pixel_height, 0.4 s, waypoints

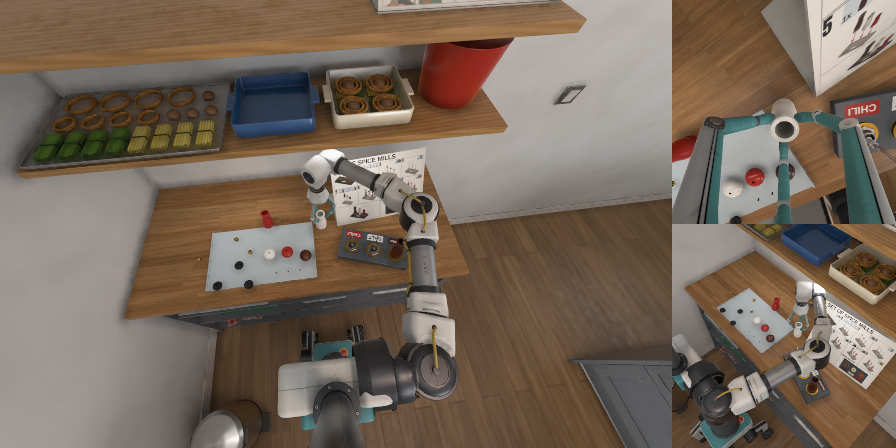R -71 915 546, 0 100 0, 60 0 -80, 32, tips 0 -22 198, 20 12 199, -19 10 199. Base. Camera 1011, 0 88 48, 100 0 0

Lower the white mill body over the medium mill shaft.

R328238149500486500485t500515496i480488493m521490493 B500500500
